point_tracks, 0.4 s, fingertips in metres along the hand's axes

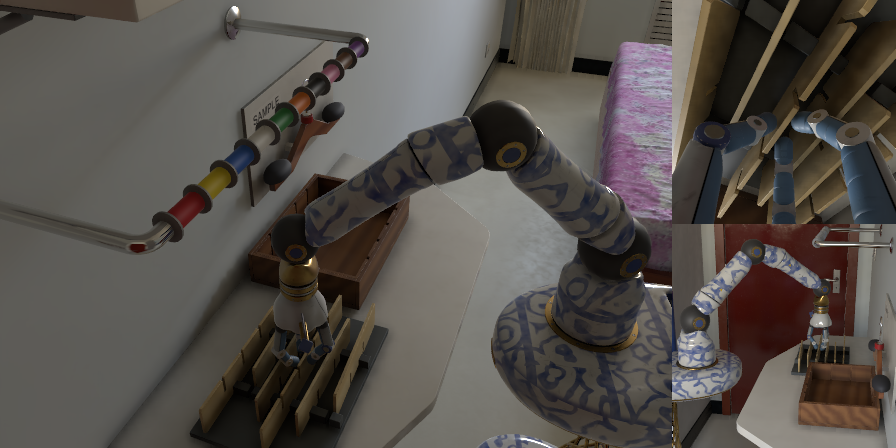R -57 225 1064, 1 81 59, -93 -21 30, 17, tips 0 -16 147, 15 8 147, -15 9 147. Base. Camera 873, -1 -81 -58
0: (298.8, 302.1, 0.994)
1: (311.7, 356.1, 1.059)
2: (292.0, 350.2, 1.070)
3 thumb: (0.000, -0.016, 0.147)
4 index: (0.015, 0.008, 0.147)
5 middle: (-0.015, 0.009, 0.147)
base: (0.000, 0.000, 0.000)

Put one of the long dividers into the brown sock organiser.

0: (299.0, 304.9, 0.997)
1: (308.4, 357.6, 1.064)
2: (295.3, 353.6, 1.071)
3 thumb: (0.000, -0.012, 0.147)
4 index: (0.007, 0.005, 0.147)
5 middle: (-0.009, 0.005, 0.147)
